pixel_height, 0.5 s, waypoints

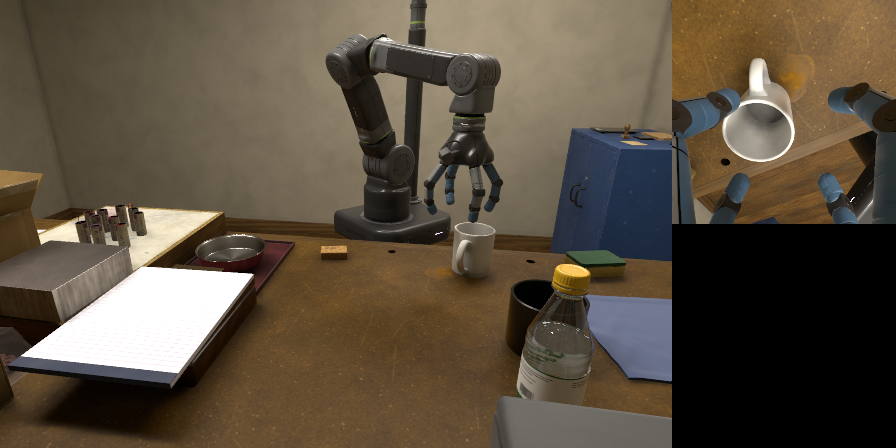R 250 263 813, 0 100 -1, -12 1 99, 98, tips 0 -57 147, 57 0 147, 0 57 147, -57 0 146. Camera 404, 0 34 94, 100 1 0

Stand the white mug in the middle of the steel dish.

R474212129501500500501t500500500i500500500m500500500r500500500
